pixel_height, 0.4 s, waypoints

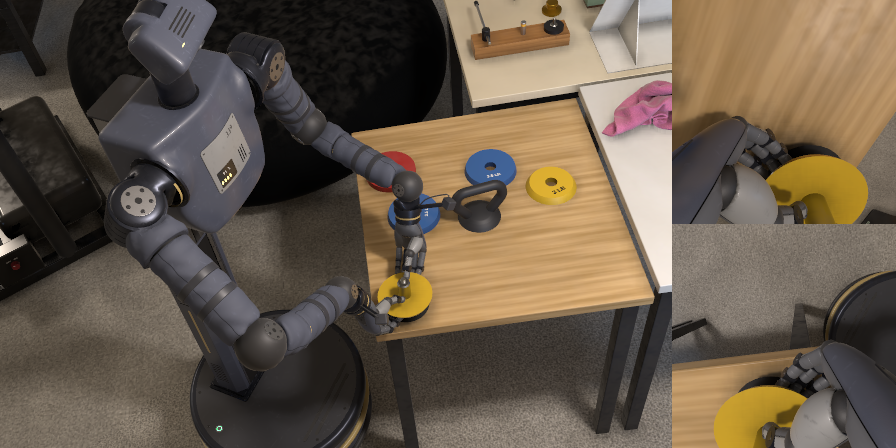R -85 1588 1076, 65 45 61, -26 89 -38, 34, tips 15 22 124, 20 70 125, 4 71 125, -13 72 122, -27 74 109. L -53 1587 1163, -27 43 -86, -23 -90 -37, 37, tips 15 -19 124, 21 -71 125, 4 -72 125, -13 -72 121, -28 -74 109. Base. Camera 1640, -11 76 64, 99 14 0

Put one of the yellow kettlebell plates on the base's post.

R395313046500500500498t500500500i501495499m501500500r500500500l500500500 L409276046503500499492t500496500i500507498m500501500r500500500l500500500 B500500500
